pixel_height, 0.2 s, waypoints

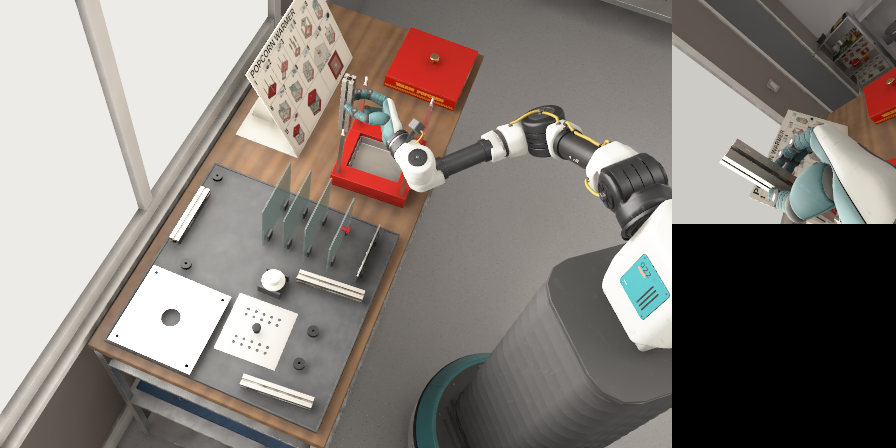R 137 1251 1083, -94 2 34, 34 2 94, 20, tips 15 28 124, 24 63 126, 6 64 125, -10 42 56, -22 42 51. Base. Camera 1583, 7 86 51, 100 -8 0

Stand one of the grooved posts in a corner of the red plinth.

R351103328500500500485t504524492i498486495m500489496r500500500l500500500 B500500500
